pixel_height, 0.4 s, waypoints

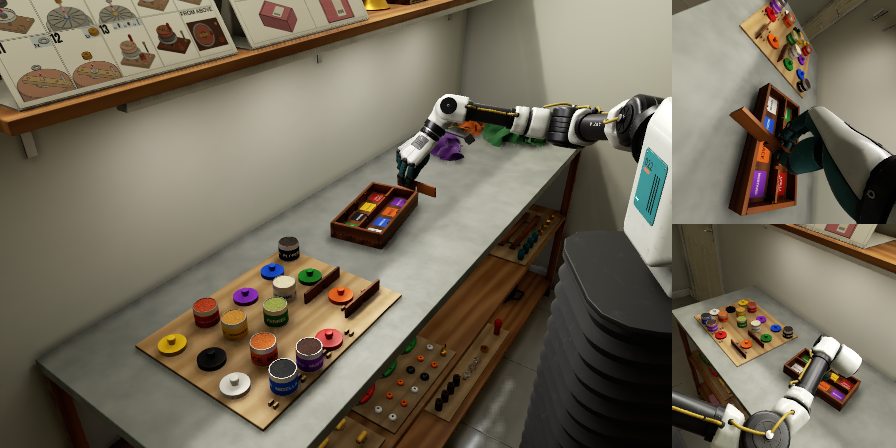R 198 665 1407, -19 96 21, -71 1 -70, 2, tips 15 38 124, 24 54 125, 6 55 125, -10 43 56, -22 42 51. Base. Camera 792, -1 50 87, 100 1 0

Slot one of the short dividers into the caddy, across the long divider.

R408180128500500500498t501511496i499494498m499496498r500499500l501500500 B492476544
